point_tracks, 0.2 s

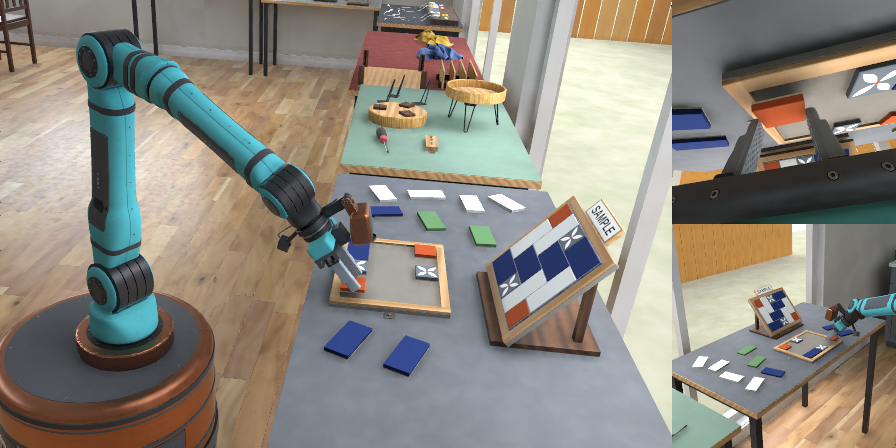R 36 108 1304, 58 76 30, 9 -43 90, 48. Camera 710, 6 -90 -44
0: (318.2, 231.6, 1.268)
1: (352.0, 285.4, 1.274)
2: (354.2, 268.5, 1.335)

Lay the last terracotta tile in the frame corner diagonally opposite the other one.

0: (317.3, 236.7, 1.273)
1: (351.5, 288.8, 1.283)
2: (353.5, 274.0, 1.335)
